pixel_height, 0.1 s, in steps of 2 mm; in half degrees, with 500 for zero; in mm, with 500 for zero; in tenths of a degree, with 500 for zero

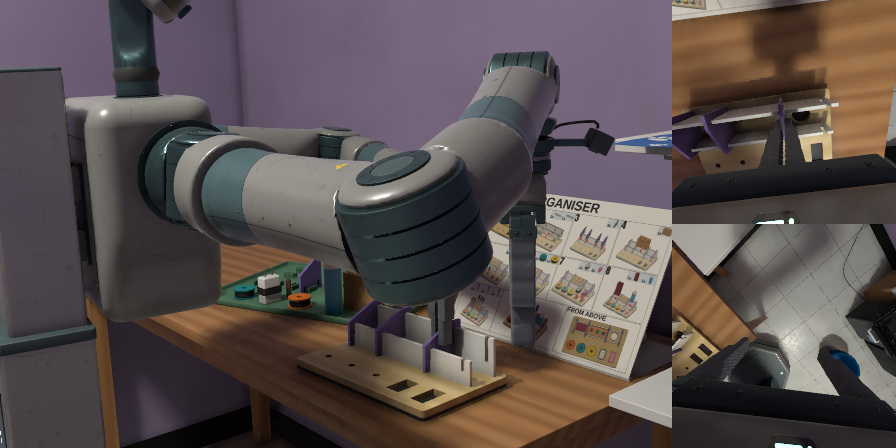R 200 298 909, 0 100 0, -19 0 -98, 128. L 160 473 1341, 0 100 0, 64 0 -77, 5. Base. Camera 1269, -1 20 98, 100 4 0

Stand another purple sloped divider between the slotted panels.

R521313486 L441337396500500500495 B500500500
